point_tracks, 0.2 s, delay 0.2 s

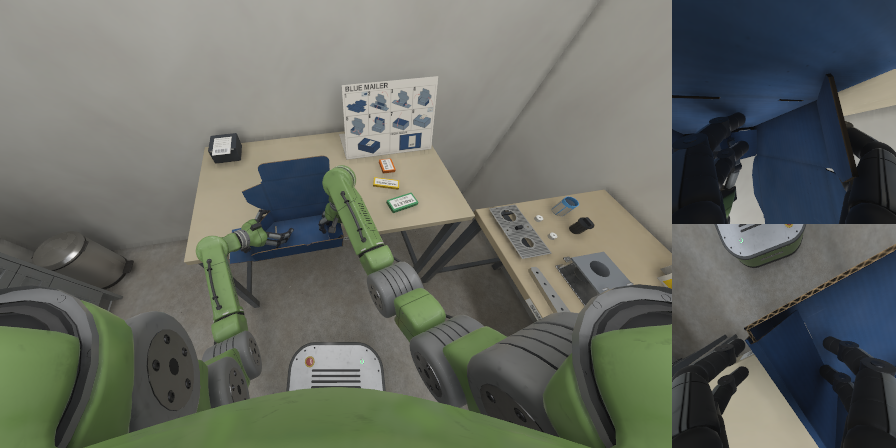R 12 21 842, 1 54 84, -96 -22 15, 87, tips 18 -51 147, 18 52 147, -18 51 147, -18 -52 147. L -207 0 856, 57 -30 77, -68 -70 23, 86, tips 18 51 147, 18 -51 147, -18 -50 147, -18 50 146. Base. Head 0 57. Camera 1561, 0 -54 -84
0: (338.5, 209.4, 0.741)
1: (352.8, 232.3, 0.833)
2: (324.4, 225.6, 0.850)
3: (0.018, -0.051, 0.147)
4: (0.018, 0.052, 0.147)
5: (-0.018, 0.051, 0.147)
6: (-0.018, -0.052, 0.147)
10: (251.4, 233.8, 0.764)
11: (270.0, 213.0, 0.868)
12: (287.9, 233.1, 0.844)
13: (0.018, 0.051, 0.147)
14: (0.018, -0.051, 0.147)
15: (-0.018, -0.050, 0.147)
16: (-0.018, 0.050, 0.146)
base: (0.000, 0.000, 0.000)
head: (-0.002, 1.002)

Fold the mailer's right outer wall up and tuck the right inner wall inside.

0: (335.4, 203.6, 0.758)
1: (352.7, 219.9, 0.860)
2: (324.5, 225.6, 0.860)
3: (0.019, -0.051, 0.147)
4: (0.018, 0.051, 0.147)
5: (-0.018, 0.049, 0.147)
6: (-0.018, -0.051, 0.147)
10: (252.8, 235.9, 0.770)
11: (270.9, 214.9, 0.874)
12: (288.4, 235.1, 0.853)
13: (0.018, 0.049, 0.147)
14: (0.018, -0.051, 0.148)
15: (-0.018, -0.051, 0.147)
16: (-0.018, 0.047, 0.147)
